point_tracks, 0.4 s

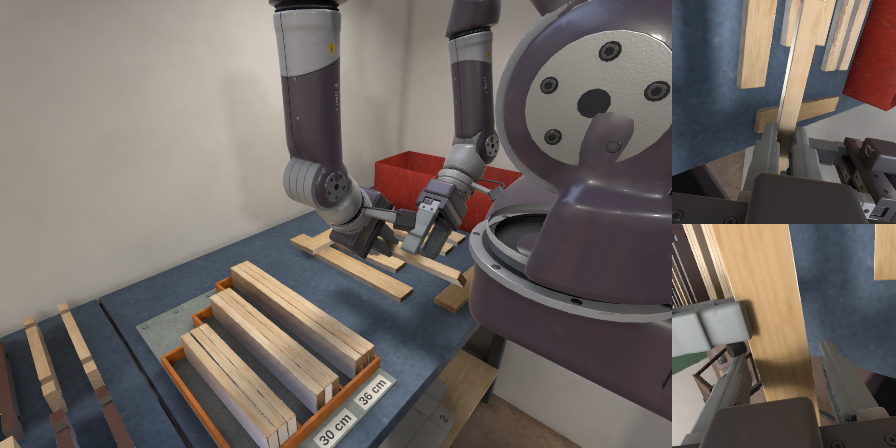R 143 51 592, -49 86 -13, 51 40 76, 63. L 88 35 597, 51 40 76, 49 -86 13, 13. Base. Camera 456, -2 -90 -44
0: (448.8, 193.3, 0.607)
1: (409.2, 243.6, 0.560)
2: (425.2, 259.9, 0.624)
10: (353.4, 214.5, 0.506)
11: (389.6, 235.0, 0.600)
12: (380.7, 251.5, 0.595)
base: (0.000, 0.000, 0.000)

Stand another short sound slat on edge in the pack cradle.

0: (436.9, 172.1, 0.650)
1: (410.2, 223.8, 0.599)
2: (421.2, 236.3, 0.670)
10: (331.8, 213.3, 0.481)
11: (368.0, 244.4, 0.573)
12: (361.7, 254.5, 0.569)
